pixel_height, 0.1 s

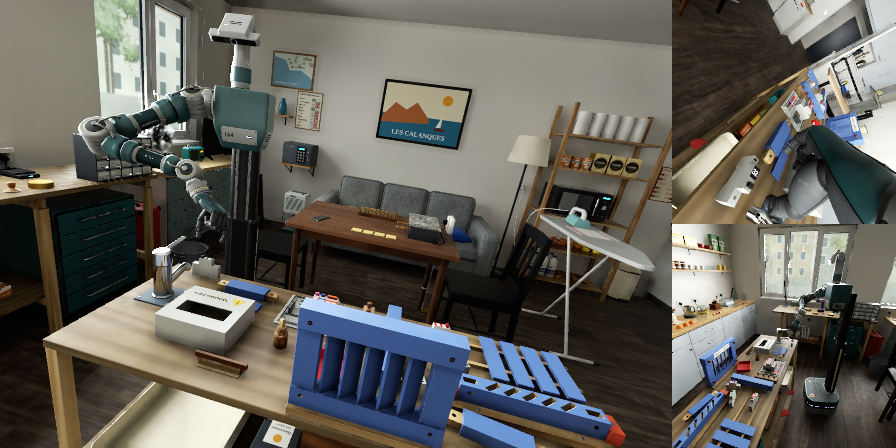R -354 407 1001, -5 94 -34, 99 0 -14, 43, tips 15 7 124, 15 86 125, 6 44 74, -10 40 66, -21 39 59. Base. Camera 546, 4 29 96, 99 -14 0

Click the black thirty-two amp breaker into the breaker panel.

R209234145t500500500i500500500m500500500r500500500l500501499 B500500500
